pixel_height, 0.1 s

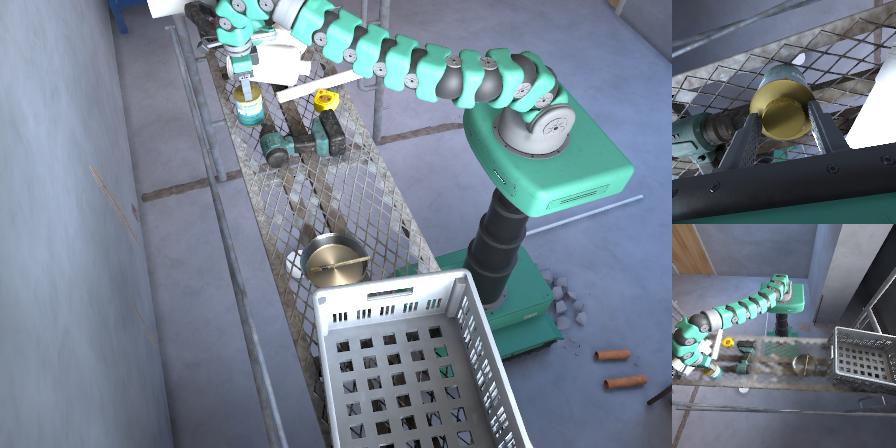R -251 948 1137, 0 100 0, -25 0 97, 52. Camera 1055, -1 81 59, 100 2 0

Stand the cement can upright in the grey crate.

R245086110500484500500
